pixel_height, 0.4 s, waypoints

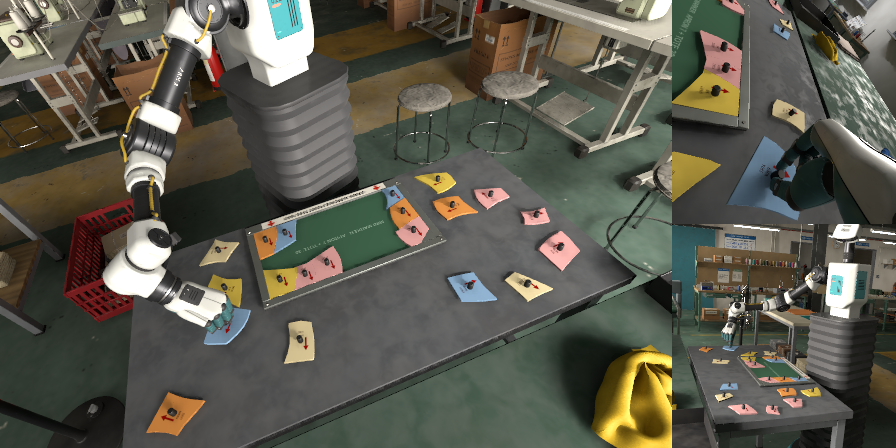R -339 670 375, 0 100 0, 99 0 -17, 2, tips 15 34 124, 16 58 126, 6 44 68, -10 40 59, -22 41 54. Base. Camera 737, -9 72 69, 99 13 0

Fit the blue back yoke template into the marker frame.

R221317072500500500498t501507498i501493498m500500498r500501499l501500499 B500500500
